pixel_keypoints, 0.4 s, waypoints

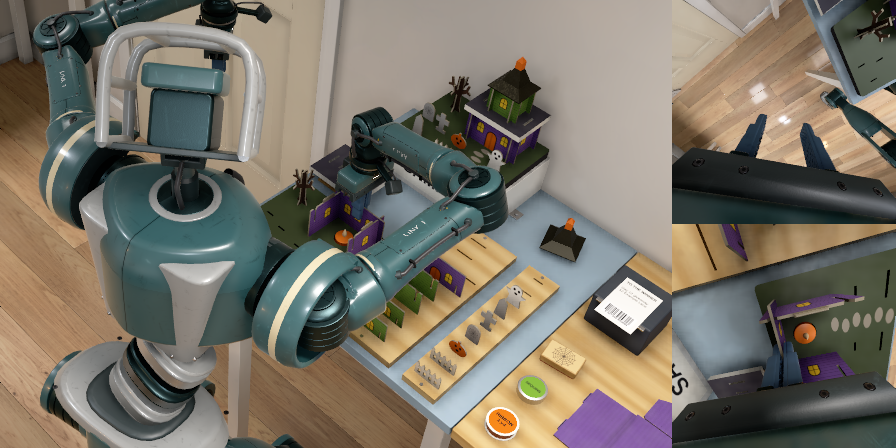R 45 -25 1811, -9 70 71, -69 47 -55, 2. L -229 -294 1844, -9 71 70, -1 71 -71, 48. Base. Camera 1320, 9 -70 -71

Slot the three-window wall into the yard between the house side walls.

R530411501528474503516487499 L383198500 B500500500
